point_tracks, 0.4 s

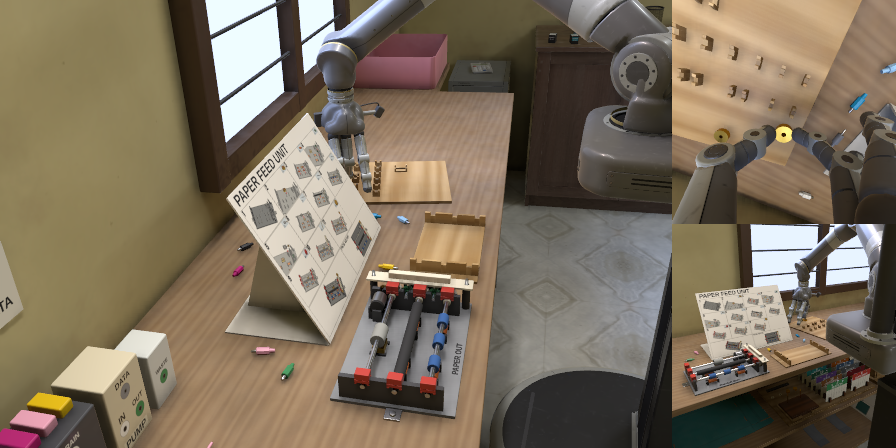R 20 -128 1567, 5 88 47, 21 45 -87, 20, tips 0 -23 176, 30 105 171, 0 21 178, -30 103 172. Base. Camera 686, -6 -88 -46
0: (341.2, 122.4, 1.511)
1: (341.7, 166.8, 1.585)
2: (345.3, 173.1, 1.550)
3: (0.000, -0.023, 0.176)
4: (0.030, 0.105, 0.171)
5: (0.000, 0.021, 0.178)
6: (-0.030, 0.103, 0.172)
base: (0.000, 0.000, 0.000)

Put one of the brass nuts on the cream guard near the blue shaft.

0: (370.6, 114.5, 1.460)
1: (370.4, 162.1, 1.526)
2: (373.8, 165.9, 1.504)
3: (0.000, -0.017, 0.174)
4: (0.030, 0.101, 0.173)
5: (0.000, 0.013, 0.176)
6: (-0.030, 0.100, 0.173)
